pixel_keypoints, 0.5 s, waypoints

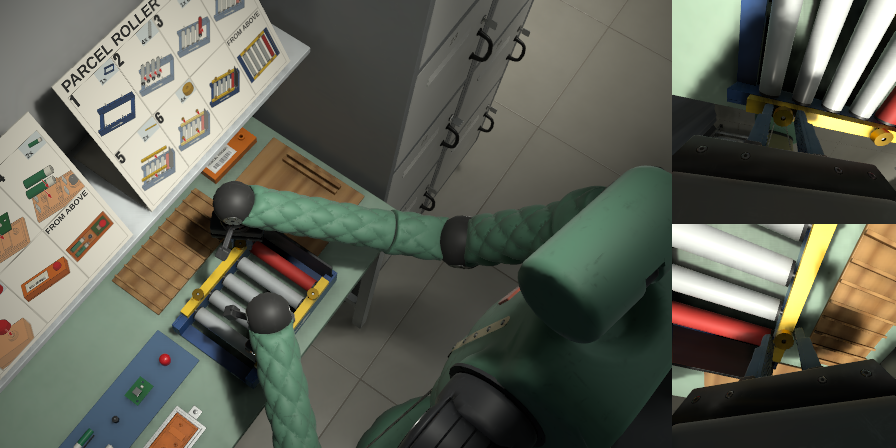R -216 43 1802, -5 41 91, -100 -8 -2, 31. L -137 261 1706, -4 42 91, 56 -74 37, 31. Base. Camera 1742, 5 -42 -90

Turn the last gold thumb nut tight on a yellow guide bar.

R401493501411522502397532498 L434654501436669499435691502
